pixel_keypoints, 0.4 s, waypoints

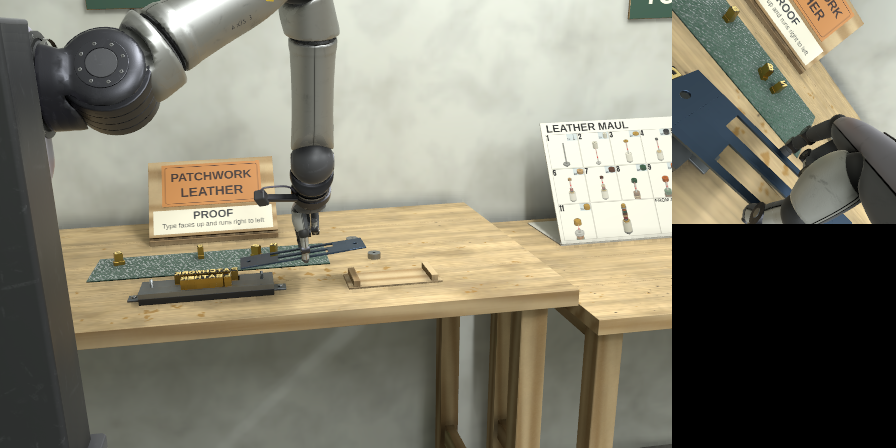R -57 46 1178, 3 96 28, -14 -27 95, 34, tips 13 7 105, 13 70 106, 6 37 53, -8 36 47. Base. Camera 435, -3 -96 -28

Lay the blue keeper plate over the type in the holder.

R388446487392552493393540482t501518498i501482497m500500500r500499501
